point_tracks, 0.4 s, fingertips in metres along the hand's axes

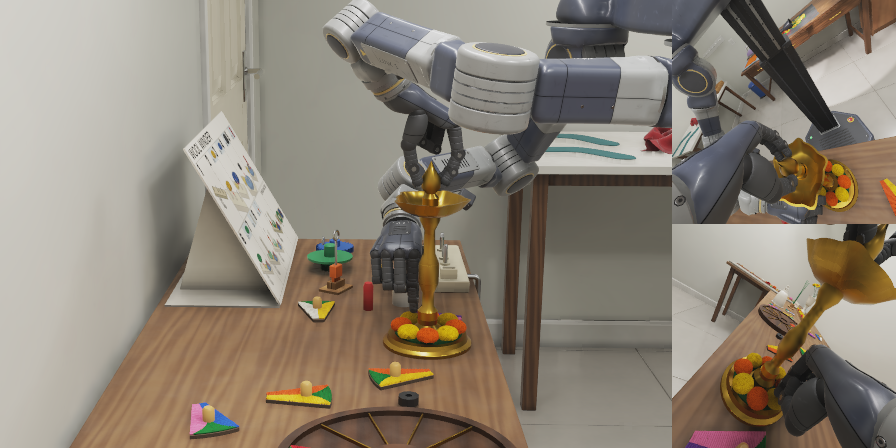R 113 125 1528, 4 99 -10, -18 -9 -98, 0, tips 21 44 81, 19 41 121, 6 43 74, -10 40 66, -22 39 60. L 137 -68 1447, 0 97 26, -94 8 -32, 25, tips 15 -25 124, 23 -66 125, 7 -65 125, -10 -43 56, -22 -42 51. Base. Camera 1330, 0 -97 -25
0: (406.5, 226.6, 1.540)
1: (410.7, 305.6, 1.538)
2: (409.3, 305.4, 1.518)
3 thumb: (0.021, 0.044, 0.081)
4 index: (0.019, 0.041, 0.121)
5 middle: (0.006, 0.043, 0.074)
6 ring: (-0.010, 0.040, 0.066)
7 little: (-0.022, 0.039, 0.060)
10: (433.1, 91.4, 1.416)
11: (416.3, 176.3, 1.440)
12: (445.0, 174.1, 1.454)
13 thumb: (0.015, -0.025, 0.124)
14 index: (0.023, -0.066, 0.125)
15 middle: (0.007, -0.065, 0.125)
16 ring: (-0.010, -0.043, 0.056)
17 little: (-0.022, -0.042, 0.051)
base: (0.000, 0.000, 0.000)

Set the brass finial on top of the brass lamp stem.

0: (406.1, 231.2, 1.541)
1: (410.4, 310.1, 1.540)
2: (409.0, 310.1, 1.521)
4 index: (0.018, 0.040, 0.121)
5 middle: (0.006, 0.044, 0.075)
6 ring: (-0.010, 0.040, 0.067)
7 little: (-0.022, 0.038, 0.060)
10: (434.0, 91.7, 1.422)
11: (423.8, 178.5, 1.423)
12: (436.5, 173.3, 1.471)
13 thumb: (0.015, -0.022, 0.124)
14 index: (0.023, -0.071, 0.125)
15 middle: (0.007, -0.070, 0.125)
16 ring: (-0.010, -0.040, 0.062)
17 little: (-0.021, -0.040, 0.054)
